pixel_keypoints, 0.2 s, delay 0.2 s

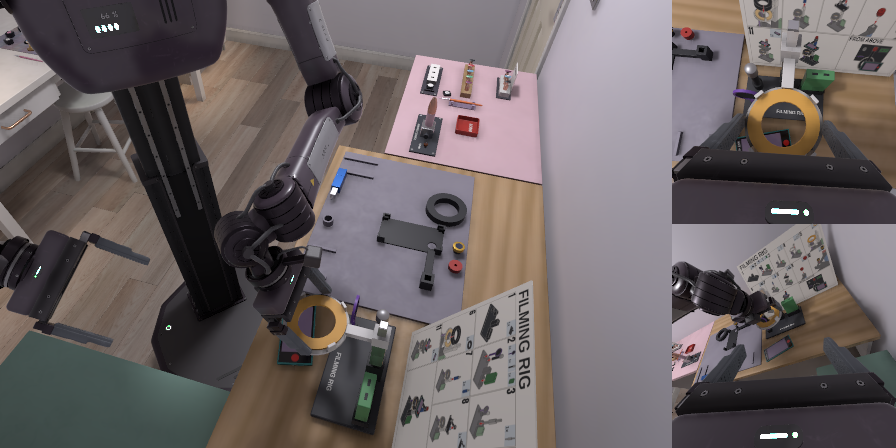R -305 107 615, 85 40 34, -31 91 -28, 110. L -38 160 741, 48 66 58, -27 73 -63, 110. Base. Camera 833, 3 -66 -75

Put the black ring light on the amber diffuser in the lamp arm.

R196565500307547500266677500 L426544467455662469478564472 B500500500
